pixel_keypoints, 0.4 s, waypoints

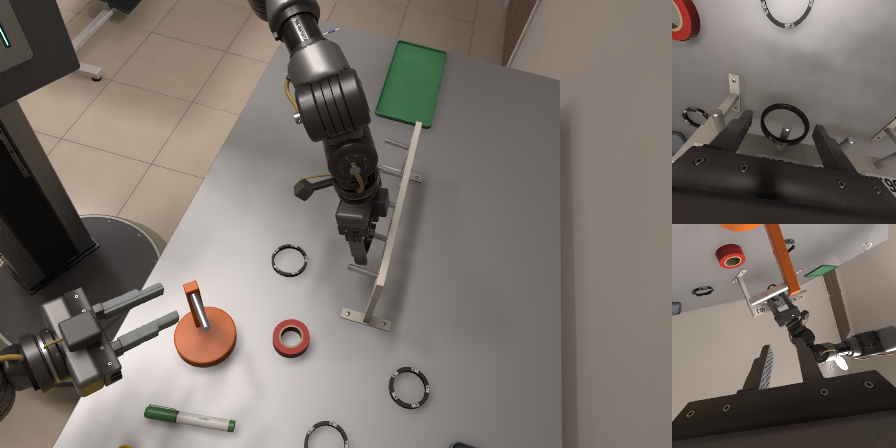R -222 104 632, 76 -35 54, -56 -77 30, 32. L 53 22 863, 17 62 77, 25 -78 58, 84. Camera 813, 11 -57 -81

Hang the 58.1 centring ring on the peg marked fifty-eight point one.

R225689500334646499315596499 L514390415531436428517509422
